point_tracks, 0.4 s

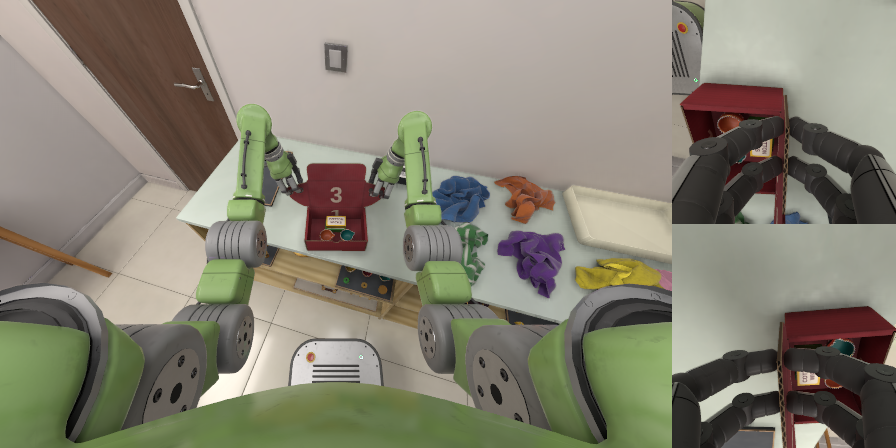R 135 -112 777, -26 51 82, -6 84 -54, 1, tips 18 -9 131, 18 7 131, -18 8 131, -18 -8 132. L -138 -122 763, 25 51 82, -4 -84 54, 0, tips 19 9 146, 18 -7 146, -18 -7 147, -18 8 147. Base. Head 0 57. Camera 764, 0 -54 -84
0: (389.7, 165.7, 0.678)
1: (373.8, 188.3, 0.782)
2: (374.0, 192.9, 0.771)
3: (0.018, -0.009, 0.131)
4: (0.018, 0.007, 0.131)
5: (-0.018, 0.008, 0.131)
6: (-0.018, -0.008, 0.132)
10: (278.3, 161.2, 0.665)
11: (294.8, 185.0, 0.769)
12: (294.4, 189.4, 0.758)
13: (0.019, 0.009, 0.146)
14: (0.018, -0.007, 0.146)
15: (-0.018, -0.007, 0.147)
16: (-0.018, 0.008, 0.147)
base: (0.000, 0.000, 0.000)
head: (0.001, 1.001)

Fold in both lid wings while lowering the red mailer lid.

0: (388.0, 172.5, 0.662)
1: (374.0, 192.0, 0.772)
2: (371.7, 196.1, 0.763)
3: (0.018, -0.002, 0.126)
4: (0.018, -0.006, 0.123)
5: (-0.018, -0.005, 0.123)
6: (-0.018, 0.005, 0.123)
10: (280.4, 168.5, 0.647)
11: (294.9, 189.1, 0.757)
12: (297.1, 193.2, 0.748)
13: (0.019, -0.005, 0.139)
14: (0.018, 0.013, 0.136)
15: (-0.018, 0.015, 0.136)
16: (-0.018, -0.011, 0.136)
head: (0.000, 1.001)
